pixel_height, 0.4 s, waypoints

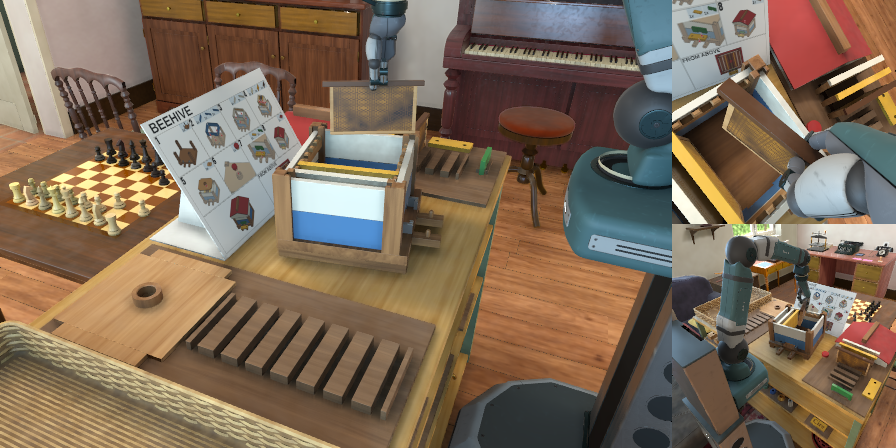R 79 303 960, -4 80 -60, 6 60 79, 0, tips 24 77 97, 22 118 118, 5 40 64. Base. Camera 611, 0 53 85, 100 0 0

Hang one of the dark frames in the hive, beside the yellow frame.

R352106295500525501500t500503496i500496502m500500499 B500500500
